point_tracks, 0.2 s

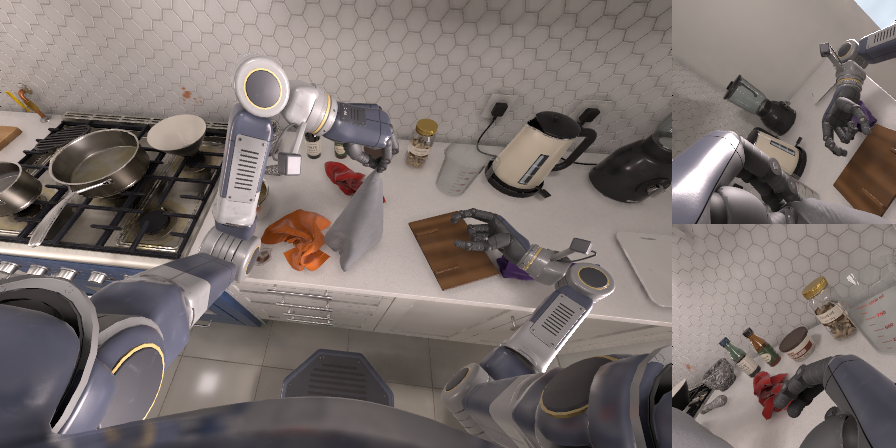R 285 15 590, -96 1 27, 14 -83 54, 50, tips 15 14 124, 23 79 125, 7 80 125, -10 40 66, -22 39 60. L 74 -111 472, 30 31 90, -95 11 28, 0, tips 14 -45 122, 23 -52 125, 6 -54 124, -10 -43 56, -22 -42 51. Base. Head 6 57. Camera 1094, 0 -54 -84
0: (517.6, 229.4, 0.558)
1: (459.6, 242.6, 0.571)
2: (456.1, 217.0, 0.609)
3: (0.015, 0.014, 0.124)
4: (0.023, 0.079, 0.125)
5: (0.007, 0.080, 0.125)
6: (-0.010, 0.040, 0.066)
7: (-0.022, 0.039, 0.060)
10: (361.0, 119.1, 0.364)
11: (369.4, 164.1, 0.475)
12: (380.2, 162.2, 0.469)
13: (0.014, -0.045, 0.122)
14: (0.023, -0.052, 0.125)
15: (0.006, -0.054, 0.124)
16: (-0.010, -0.043, 0.056)
17: (-0.022, -0.042, 0.051)
base: (0.000, 0.000, 0.000)
head: (0.098, 0.999)

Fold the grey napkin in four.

0: (520.2, 229.6, 0.560)
1: (462.2, 243.0, 0.575)
2: (458.7, 217.5, 0.613)
4: (0.023, 0.080, 0.125)
5: (0.007, 0.079, 0.125)
7: (-0.021, 0.039, 0.060)
10: (380.9, 127.3, 0.369)
11: (381.0, 167.6, 0.483)
12: (391.8, 166.2, 0.478)
13: (0.017, -0.060, 0.115)
14: (0.022, -0.044, 0.121)
15: (0.005, -0.046, 0.121)
17: (-0.022, -0.042, 0.050)
